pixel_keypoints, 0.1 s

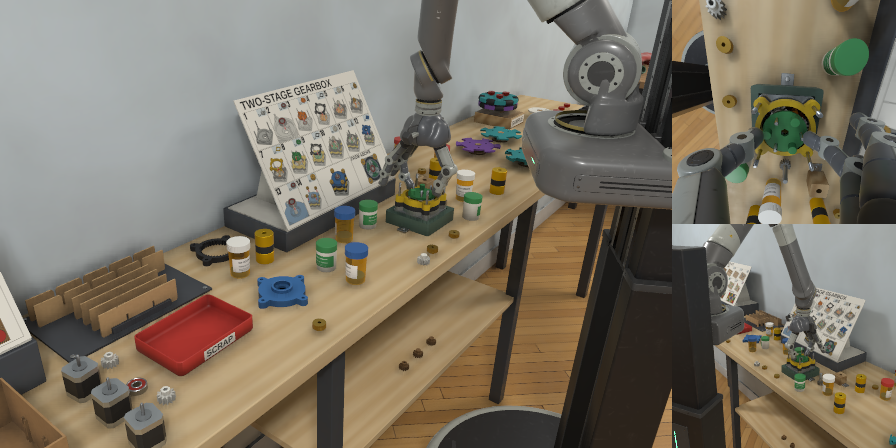R 209 -96 1458, 0 90 43, -78 -27 56, 52, tips 0 -40 176, 30 94 176, 0 36 178, -30 108 171. Base. Camera 647, 1 -90 -44

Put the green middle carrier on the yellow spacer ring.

R589370502595446505575438499t500512497i500500500m500482496r500500500 B500500500
